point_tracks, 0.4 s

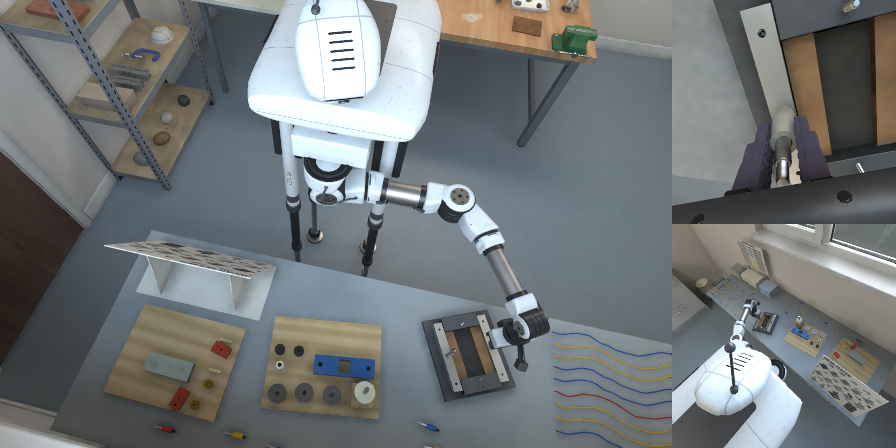R 476 354 1195, -3 48 88, -98 14 -11, 20. Base. Camera 1284, 3 -49 -87
0: (513.0, 333.0, 1.090)
1: (502.6, 341.7, 1.197)
2: (489.7, 344.1, 1.193)
base: (0.000, 0.000, 0.000)

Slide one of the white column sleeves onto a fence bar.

0: (512.6, 333.1, 1.091)
1: (504.4, 341.4, 1.199)
2: (487.1, 344.6, 1.193)
